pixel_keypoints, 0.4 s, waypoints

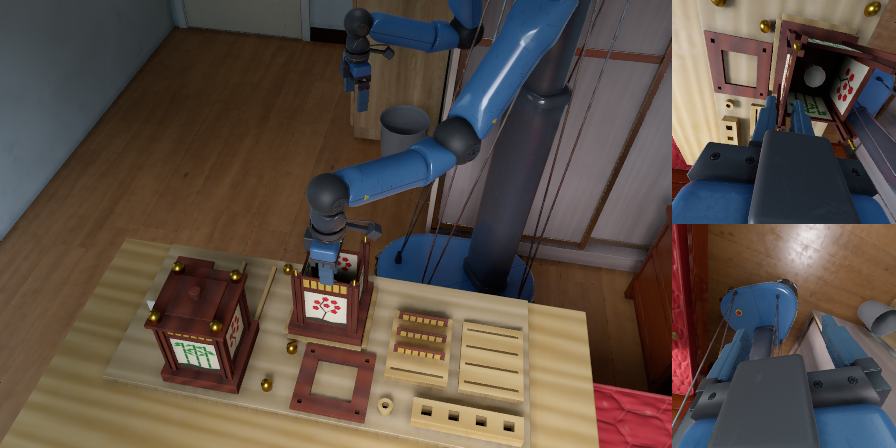R 56 -360 1665, 0 69 72, -32 -69 65, 94. L -15 102 1204, 0 69 72, 22 -70 68, 22. Base. Camera 1940, 0 -69 -72

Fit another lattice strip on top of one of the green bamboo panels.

R520253500 L530515469530564473526588472 B500500500
